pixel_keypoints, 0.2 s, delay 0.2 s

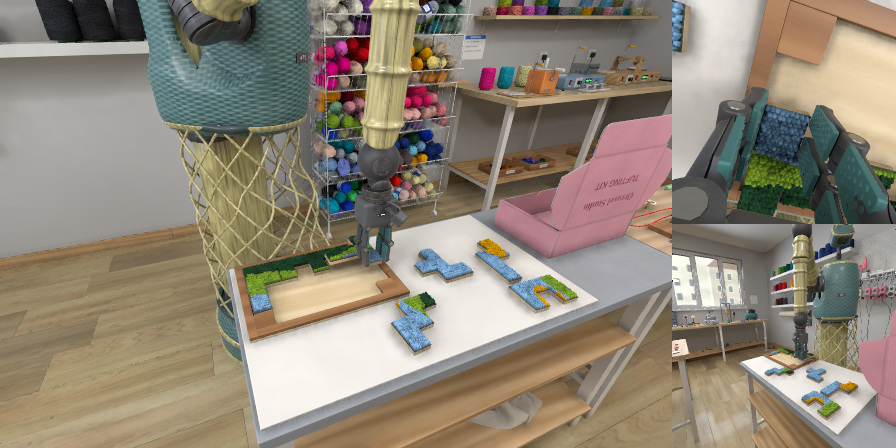R 88 68 806, 1 86 51, -93 19 -32, 38. Camera 537, -1 -86 -51

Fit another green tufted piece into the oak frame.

R538480506544542503527548507
